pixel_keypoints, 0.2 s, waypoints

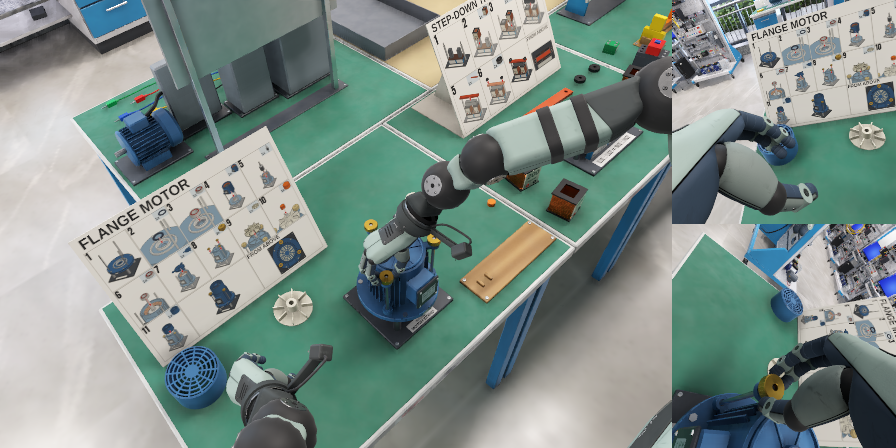R 86 86 851, 10 63 77, -97 23 -6, 18, tips 12 25 104, 20 56 105, 5 54 105, -8 34 51. L -88 210 714, 29 17 94, 91 26 -33, 38, tips 13 -14 104, 20 -65 106, 5 -65 106, -8 -34 56. Base. Camera 902, -10 -63 -77

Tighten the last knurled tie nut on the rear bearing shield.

R547508499555575495543572504t502512497i499493498m500494498r500500500 L397734500454728501421708499t500500500i500500500m500500500r500500500 B500500500
